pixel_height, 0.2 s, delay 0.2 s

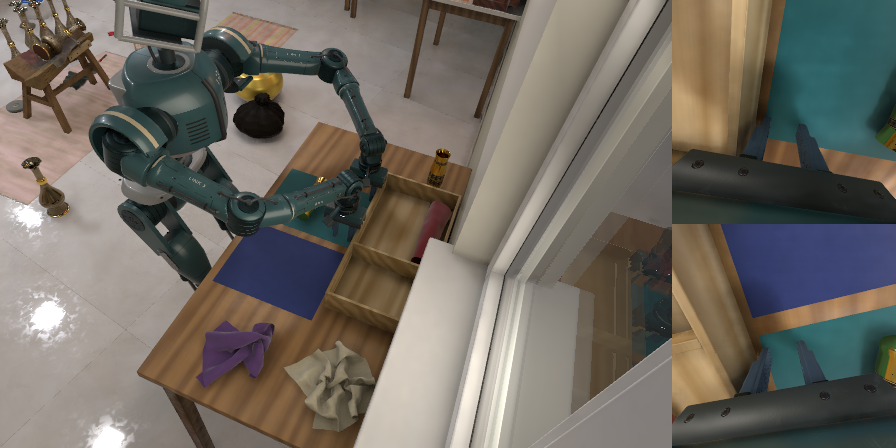R 88 1081 887, 0 100 -1, -92 0 38, 36. L 162 1083 1059, 0 100 0, -92 0 39, 36. Base. Camera 1102, 5 76 65, 100 -6 0

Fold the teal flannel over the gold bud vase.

R342235013501500500500 L364195013 B500500500
